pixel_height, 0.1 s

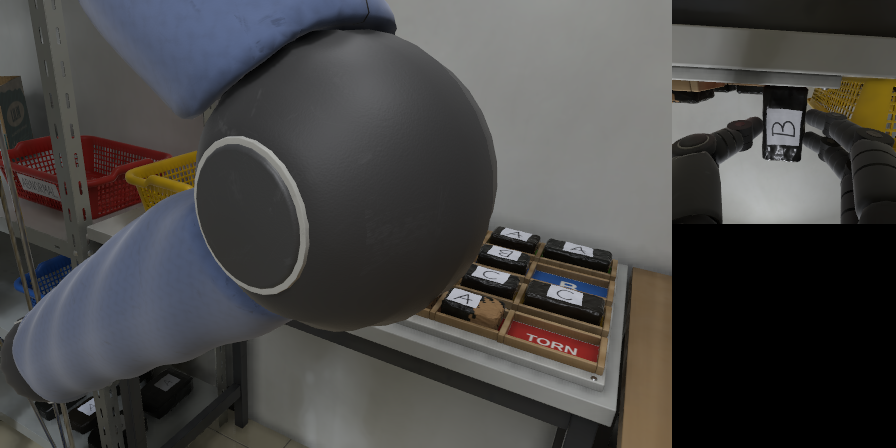R -79 340 729, 49 2 87, -87 -1 49, 48, tips 0 -36 177, 15 34 178, -15 34 178. Base. Camera 398, 2 39 92, 100 -5 0

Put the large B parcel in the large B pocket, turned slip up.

R273227076499499500485t500509498i500494499m500493498 B500500500
